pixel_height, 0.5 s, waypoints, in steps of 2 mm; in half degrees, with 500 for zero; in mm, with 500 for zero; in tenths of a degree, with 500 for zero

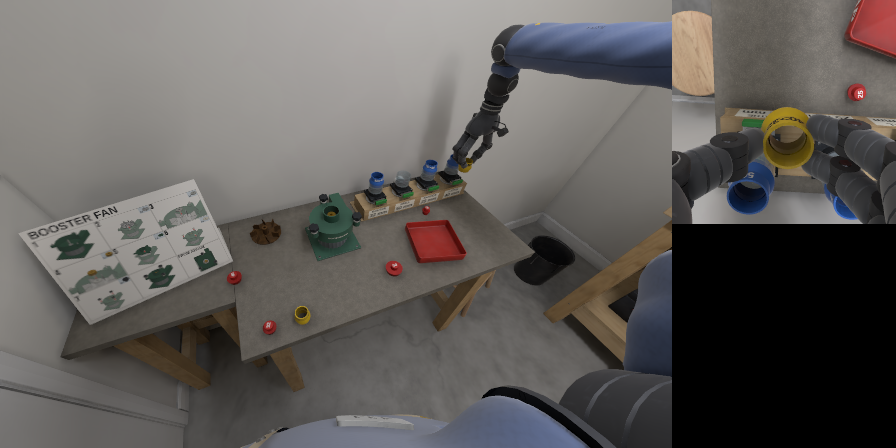R 487 515 813, 0 100 1, -94 0 -35, 28, tips 0 -25 175, 15 26 177, -15 25 178. Base. Camera 1536, 0 73 69, 100 0 0

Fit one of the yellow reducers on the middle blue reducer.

R443147524500500500485t500517494i500486496m500485495 B500501500
